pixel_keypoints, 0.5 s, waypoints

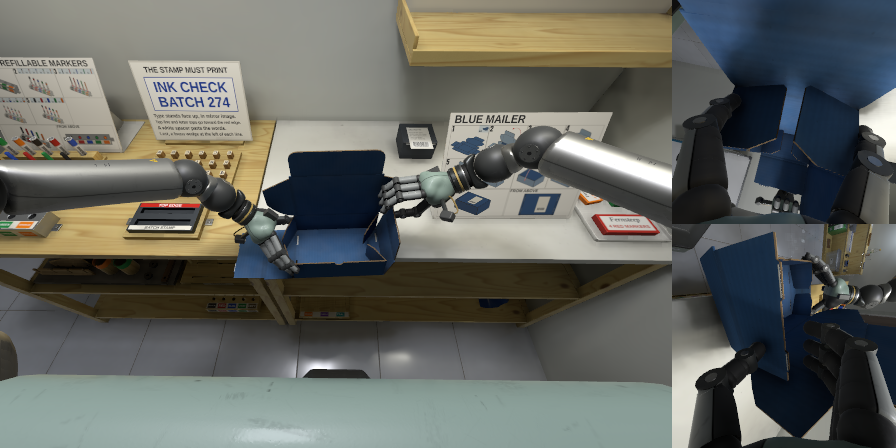R 136 -39 654, -81 36 46, -58 -45 -68, 44, tips 0 -31 145, 23 31 147, 0 30 147, -23 30 146. L -112 61 722, 66 54 52, 4 -71 70, 126, tips 0 89 136, 23 -57 151, 0 -78 143, -23 -85 140. Base. Head 1 55. Camera 670, 0 -57 -82

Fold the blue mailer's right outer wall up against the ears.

R591466481550504482537486480t500499500i500500500m500500500r500501501 L422498503462505503454567502t500480509i500503500m500510503r500520508 B500501500
